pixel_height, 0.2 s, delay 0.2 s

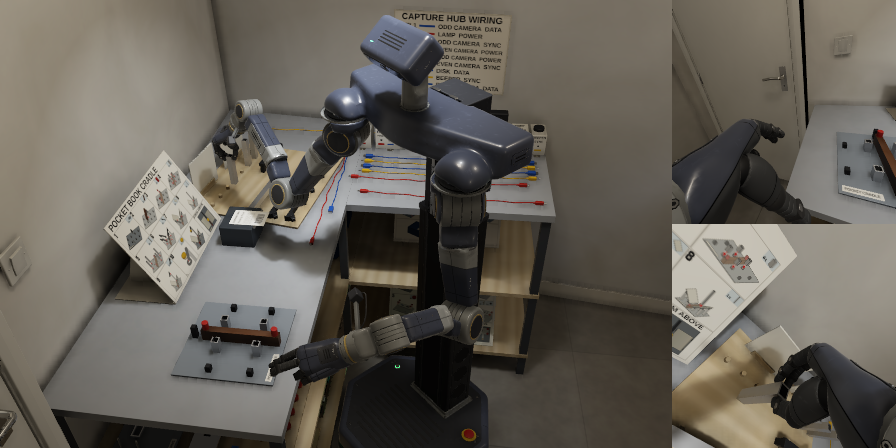R -414 1071 1852, 6 97 25, -95 -2 30, 15, tips 15 31 124, 24 61 125, 6 61 125, -10 43 56, -22 42 51. L -136 1063 928, -45 81 38, 86 28 43, 96, tips 15 12 123, 23 -106 124, 6 -106 125, -10 -40 66, -21 -39 60. Base. Camera 1260, -3 60 80, 100 5 0

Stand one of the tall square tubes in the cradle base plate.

R224165211499497500485t501516495i499492498m499492497r500500500l500500500 L298363198500500500500t500500500i499500500m500500500r500500500l500500501 B500500500
